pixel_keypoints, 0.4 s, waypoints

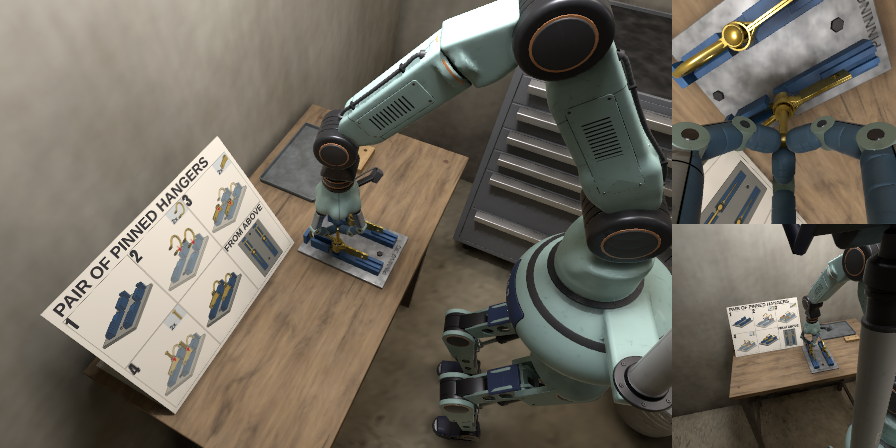R 3 12 942, -1 60 80, 5 80 -60, 5, tips 0 -11 132, 10 5 132, -9 5 132. Base. Camera 861, 1 -60 -80

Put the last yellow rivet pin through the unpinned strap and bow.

R501456509500506506501516510t500503498i498497498m502499498 B500500500
